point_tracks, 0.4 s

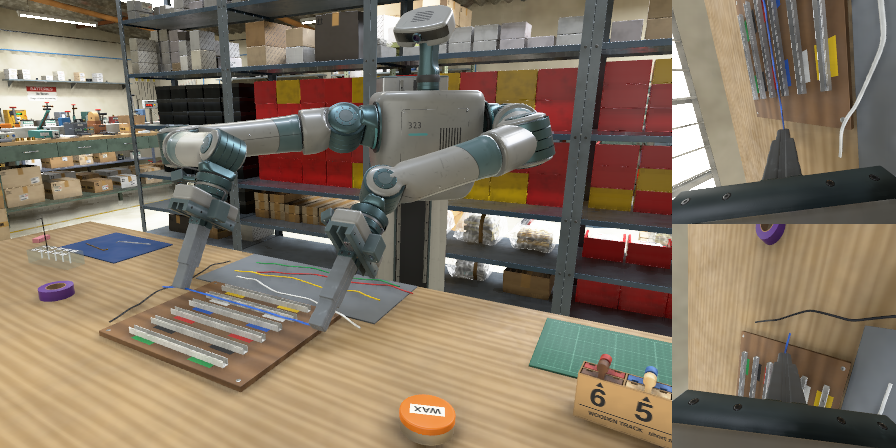R -279 105 850, -24 95 -21, 45 30 84, 0. L -24 145 702, -40 79 -47, 35 60 72, 0. Camera 350, -1 -97 -25
0: (201.1, 218.5, 0.875)
1: (177.1, 280.1, 0.842)
2: (185.1, 282.2, 0.858)
10: (350.0, 254.1, 0.758)
11: (321.5, 322.9, 0.709)
12: (316.6, 316.8, 0.694)

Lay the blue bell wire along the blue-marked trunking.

0: (199.4, 221.8, 0.873)
1: (174.9, 283.6, 0.841)
2: (183.0, 285.7, 0.857)
10: (349.7, 259.3, 0.755)
11: (321.8, 328.9, 0.706)
12: (316.8, 322.8, 0.691)
